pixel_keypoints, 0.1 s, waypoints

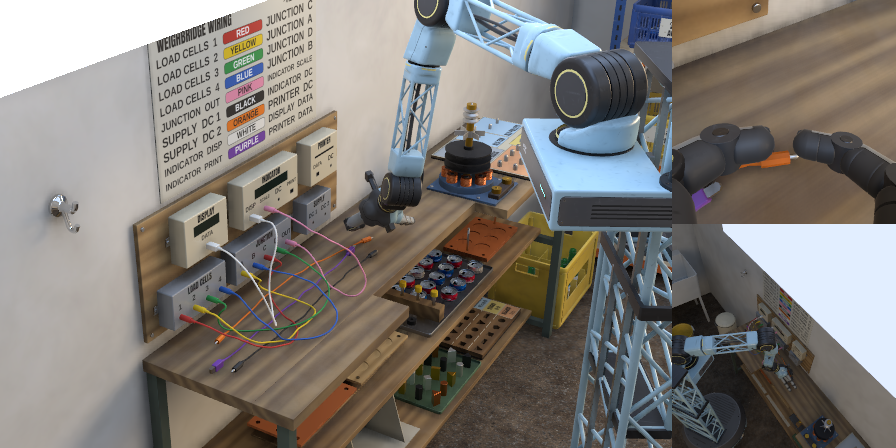R 82 -2 2639, -28 29 91, 90 -26 36, 13, tips 0 -19 158, 30 124 158, 0 17 160, -30 123 159. Base. Camera 2041, 1 -89 -45

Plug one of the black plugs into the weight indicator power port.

R537474494524500496538496494t500498500i500501499m500502500r500502498 B500500500
